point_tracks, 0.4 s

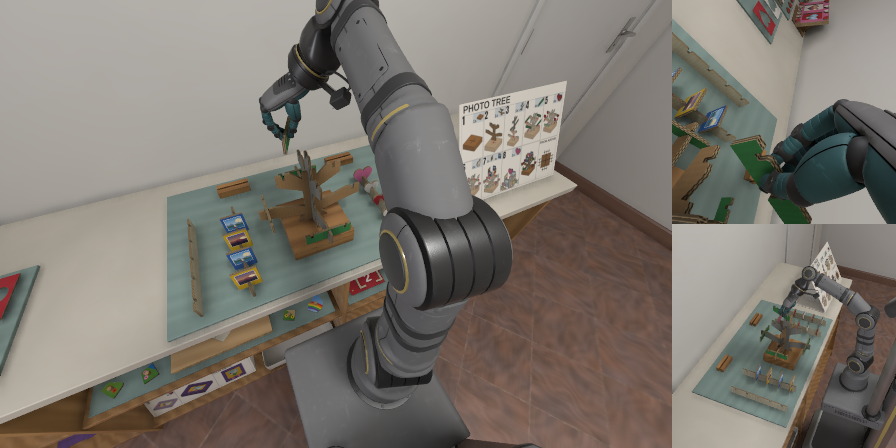R -96 -174 469, -2 41 91, -100 4 -5, 2, tips 13 32 105, 18 47 105, 3 46 105. Base. Head -23 51. Camera 577, 0 -63 -78
0: (271.4, 71.2, 0.360)
1: (290.6, 132.0, 0.470)
2: (278.8, 132.3, 0.469)
3: (0.013, 0.032, 0.105)
4: (0.018, 0.047, 0.105)
5: (0.003, 0.046, 0.105)
base: (0.000, 0.000, 0.000)
head: (-0.405, 0.888)

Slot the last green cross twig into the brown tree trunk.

0: (351.6, 91.3, 0.367)
1: (347.9, 146.5, 0.477)
2: (338.1, 148.4, 0.474)
3: (0.013, 0.038, 0.103)
4: (0.018, 0.043, 0.104)
5: (0.003, 0.044, 0.104)
head: (-0.403, 0.887)
